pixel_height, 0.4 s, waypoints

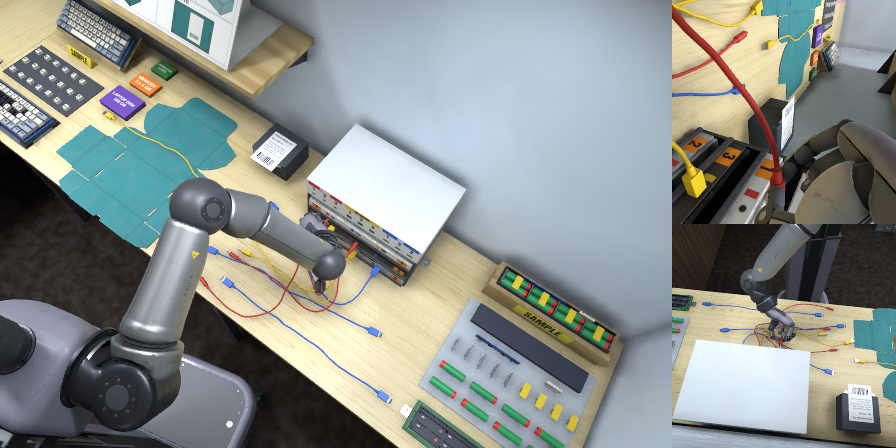R 18 968 486, 42 71 56, -81 1 59, 2, tips 15 29 90, 15 48 92, 6 38 53, -8 36 47. Base. Camera 1130, 5 89 45, 100 -5 0

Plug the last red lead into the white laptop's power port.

R322225150500499500499t501505498i501495498m500499500r500500500 B500500500
